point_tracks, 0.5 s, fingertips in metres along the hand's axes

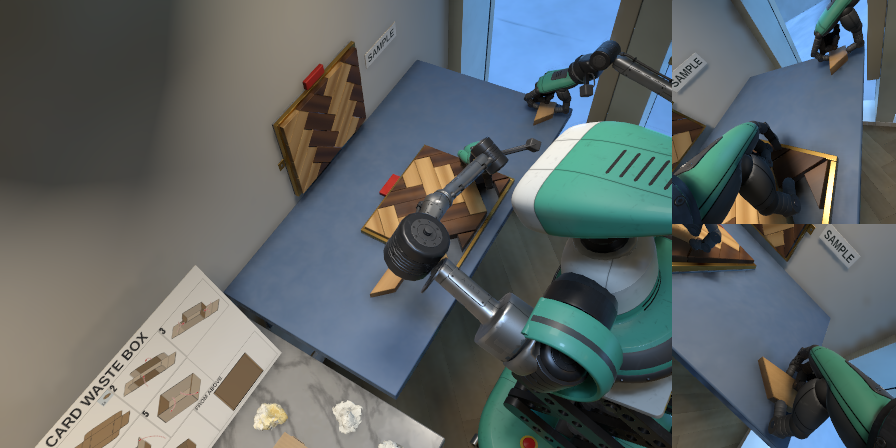R 562 -302 1578, 14 57 81, -91 -25 33, 23, tips 16 20 106, 17 72 108, 6 44 74, -10 40 66, -22 39 59. L 365 -122 1457, 22 56 80, 15 79 -59, 27, tips 17 -18 107, 17 -76 108, 6 -45 64, -10 -41 57, -22 -41 51. Base. Camera 1990, -14 -57 -81
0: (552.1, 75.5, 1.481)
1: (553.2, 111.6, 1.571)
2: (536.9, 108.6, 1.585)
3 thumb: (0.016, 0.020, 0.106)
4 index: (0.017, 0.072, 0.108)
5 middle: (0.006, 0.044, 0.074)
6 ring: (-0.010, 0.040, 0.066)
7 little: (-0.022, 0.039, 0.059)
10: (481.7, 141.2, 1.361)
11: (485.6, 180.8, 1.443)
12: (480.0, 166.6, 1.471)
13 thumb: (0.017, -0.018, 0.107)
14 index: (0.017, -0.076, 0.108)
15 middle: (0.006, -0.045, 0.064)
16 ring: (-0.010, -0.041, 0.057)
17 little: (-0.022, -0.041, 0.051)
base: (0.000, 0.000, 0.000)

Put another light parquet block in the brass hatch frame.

0: (553.0, 68.2, 1.461)
1: (551.1, 104.6, 1.554)
2: (540.5, 102.7, 1.563)
3 thumb: (0.017, 0.037, 0.101)
4 index: (0.020, 0.055, 0.100)
5 middle: (0.006, 0.044, 0.068)
6 ring: (-0.010, 0.040, 0.060)
7 little: (-0.021, 0.040, 0.054)
10: (463.1, 155.0, 1.321)
11: (462.7, 196.5, 1.404)
12: (467.1, 180.7, 1.428)
13 thumb: (0.016, -0.016, 0.107)
14 index: (0.017, -0.077, 0.108)
15 middle: (0.006, -0.044, 0.074)
16 ring: (-0.010, -0.040, 0.063)
17 little: (-0.021, -0.039, 0.059)
